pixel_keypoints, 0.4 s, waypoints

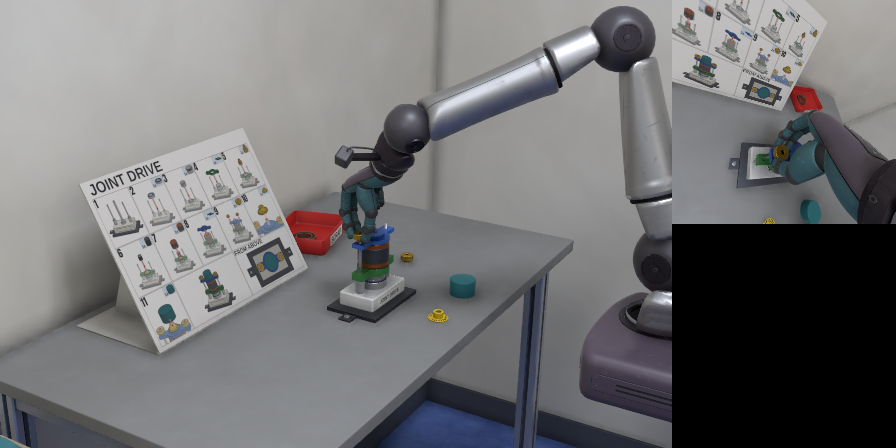R 42 15 1684, 0 94 34, -51 -29 81, 17, tips 15 30 124, 24 62 125, 6 63 125, -10 43 56, -22 42 51. Base. Camera 749, 0 -94 -35

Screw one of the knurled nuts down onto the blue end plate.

R524413498525515502521509497t501506498i499495498m500493497r500500500l500500500 B500500500
